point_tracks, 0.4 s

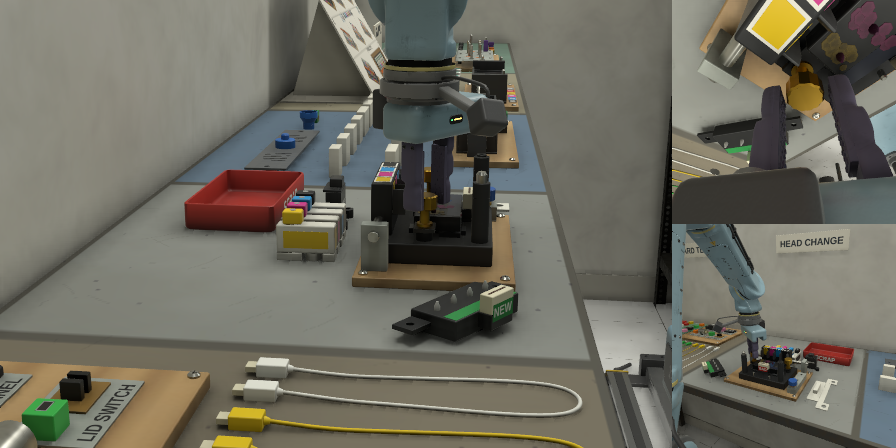R 74 -26 890, 1 96 27, 70 -20 68, 27. Base. Camera 1141, -1 -96 -27
0: (418.9, 61.7, 0.857)
1: (399.6, 199.5, 0.873)
2: (433.2, 190.3, 0.906)
base: (0.000, 0.000, 0.000)

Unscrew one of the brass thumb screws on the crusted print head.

0: (412.4, 61.0, 0.866)
1: (384.8, 192.4, 0.900)
2: (436.4, 193.1, 0.896)
